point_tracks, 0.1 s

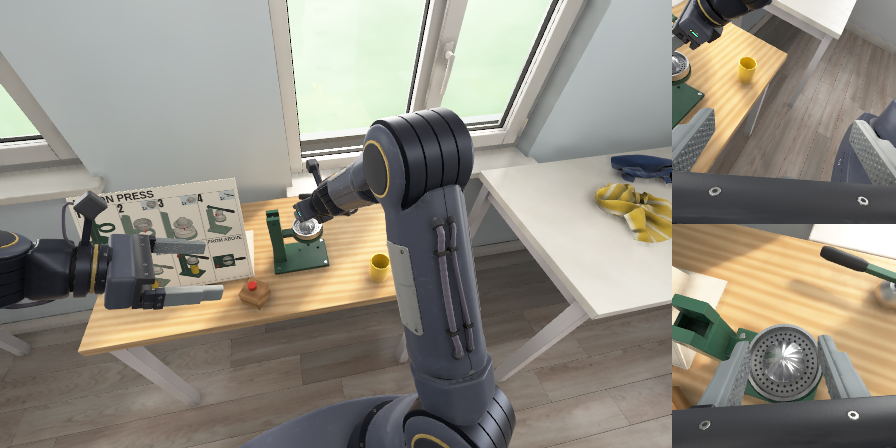R -76 -38 834, -36 10 93, 84 -40 36, 53. L -202 68 473, 79 8 61, 52 47 -72, 110. Base. Camera 802, 0 -68 -74
0: (320.9, 201.9, 0.722)
1: (294.9, 214.4, 0.820)
2: (318.6, 203.9, 0.847)
10: (106.4, 267.8, 0.399)
11: (213.3, 293.9, 0.426)
12: (195.5, 245.2, 0.520)
base: (0.000, 0.000, 0.000)

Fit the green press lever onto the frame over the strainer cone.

0: (321.1, 201.8, 0.723)
1: (295.1, 214.3, 0.821)
2: (318.7, 203.9, 0.848)
10: (106.7, 267.5, 0.399)
11: (213.4, 293.6, 0.426)
12: (195.6, 245.0, 0.520)
base: (0.009, -0.010, -0.039)
